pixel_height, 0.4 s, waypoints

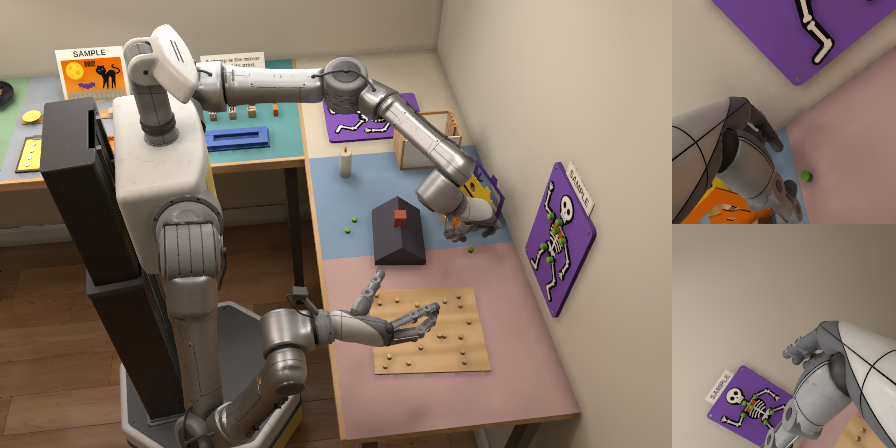R 124 938 668, 68 -3 73, 73 0 -68, 104, tips 9 -10 133, 25 112 135, 7 113 135, -11 113 131. L 336 1184 1003, 4 99 13, -97 7 -23, 23, tips 15 -23 122, 17 -78 123, 6 -47 80, -11 -43 71. Base. Camera 1233, 0 75 66, 100 0 0

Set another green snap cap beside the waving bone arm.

R404291294500500500500 L471244024500500499501t500500500i500500500m500500500r500500499 B500500500
